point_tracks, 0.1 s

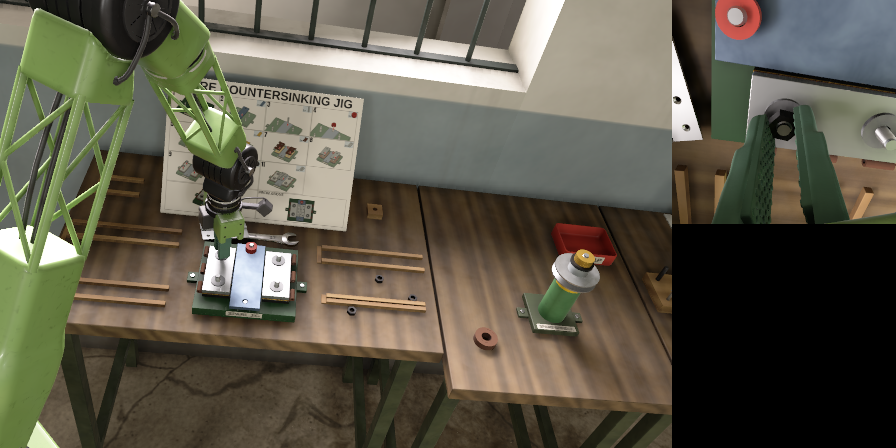R -233 60 1292, -15 72 68, 42 67 -62, 16. Base. Camera 1003, 15 -72 -68
0: (222.6, 209.3, 1.210)
1: (218.2, 246.4, 1.303)
2: (223.5, 258.6, 1.281)
base: (0.000, 0.000, 0.000)

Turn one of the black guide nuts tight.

0: (222.7, 209.3, 1.210)
1: (221.1, 248.9, 1.299)
2: (220.5, 256.0, 1.285)
